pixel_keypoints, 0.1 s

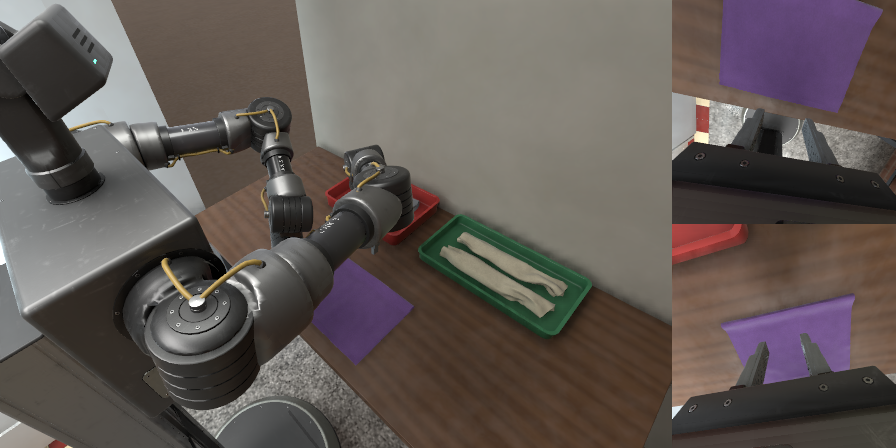R 93 61 1042, 8 72 69, 68 46 -57, 45. L -70 171 934, 18 66 73, 68 46 -57, 54. Base. Camera 1755, -9 -72 -68

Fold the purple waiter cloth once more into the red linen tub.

R530495515523531514538547514 L462566517482616516465592515
